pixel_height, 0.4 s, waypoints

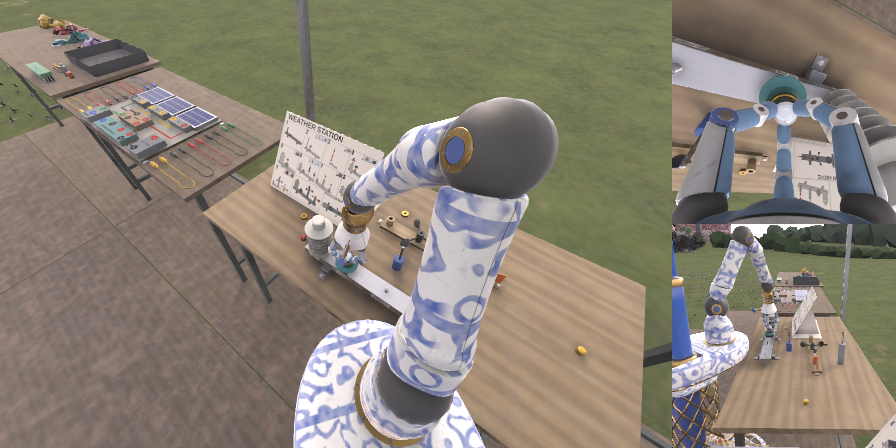R 35 649 422, -7 100 6, -65 -9 75, 22, tips 0 -17 145, 17 10 145, -17 10 145. Base. Head -14 50. Camera 755, 0 77 64, 100 0 0

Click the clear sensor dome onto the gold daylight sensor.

R348251119500500500516t500489501i508506501m491506501 E501500
